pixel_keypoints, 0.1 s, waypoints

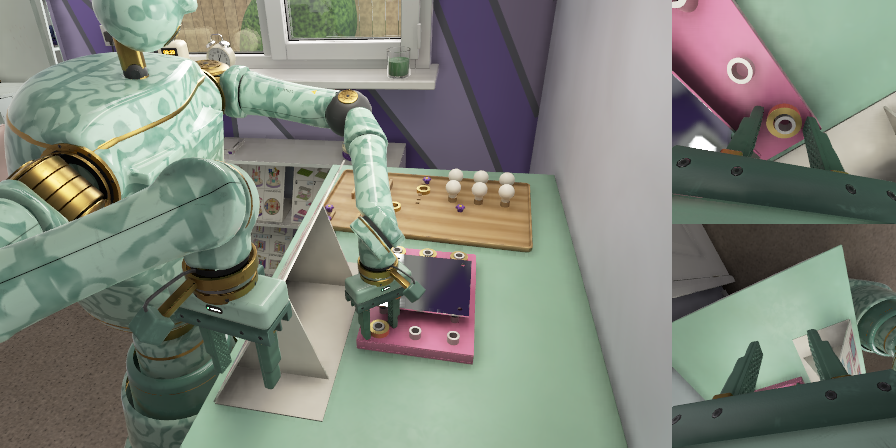R -99 157 543, 7 84 54, -92 -16 36, 53. L 81 190 919, 6 85 53, -89 29 -36, 47. Base. Camera 700, -7 -84 -54

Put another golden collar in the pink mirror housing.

R390586500 L542560491526648491557629491 B500500500
